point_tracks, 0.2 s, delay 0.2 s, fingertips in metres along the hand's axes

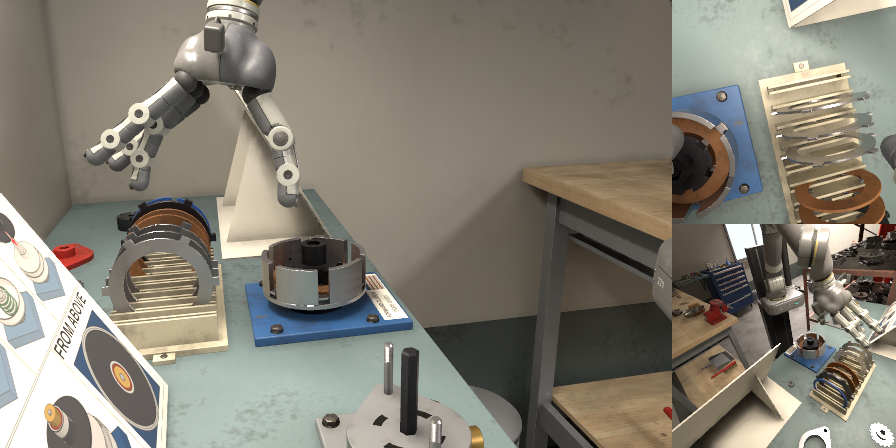R -140 -50 687, -11 99 -2, -99 -11 2, 149, tips 0 -87 176, 30 125 157, 0 85 178, -30 125 157. Base. Camera 332, -2 -96 -29
0: (224.7, 76.1, 0.690)
1: (285.7, 187.7, 0.686)
2: (140.0, 171.5, 0.689)
3 thumb: (0.000, -0.087, 0.176)
4 index: (0.030, 0.125, 0.157)
5 middle: (0.000, 0.085, 0.178)
6 ring: (-0.030, 0.125, 0.157)
base: (0.000, 0.000, 0.000)

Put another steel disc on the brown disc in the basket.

0: (170.0, 74.1, 0.635)
1: (243.6, 191.0, 0.673)
2: (90.0, 178.4, 0.660)
4 index: (0.030, 0.124, 0.157)
base: (0.000, 0.000, 0.001)
